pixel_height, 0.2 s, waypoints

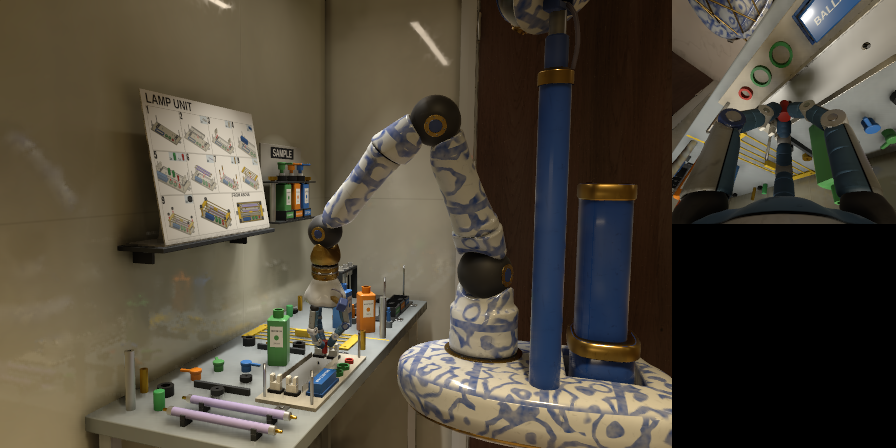R -24 360 1160, 0 99 12, -100 -1 9, 9, tips 0 -12 146, 11 7 146, -11 7 146. Base. Camera 430, 0 8 100, 100 0 0

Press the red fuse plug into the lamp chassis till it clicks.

R342337069494515499512t500525484i471484476m531481474 B500500500
